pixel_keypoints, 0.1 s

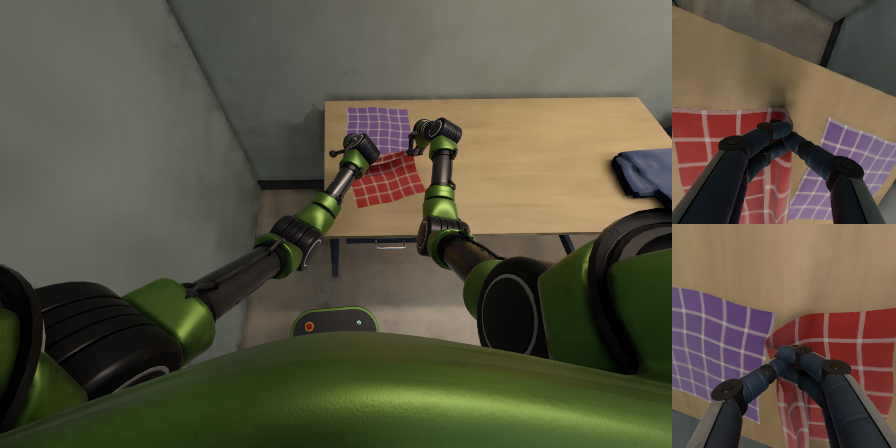R 299 -294 959, -6 21 98, 22 96 -19, 0, tips 0 -2 143, 12 2 145, -12 2 145. L 53 -235 932, -5 20 98, -22 -96 19, 0, tips 0 8 144, 12 -1 146, -12 -2 145. Base. Camera 1660, 0 -42 -91

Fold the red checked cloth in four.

R587373503574395502575402502t500514492i500488494m500489494 L517395503513415503514421502t500483491i500512493m500512494 B500500500
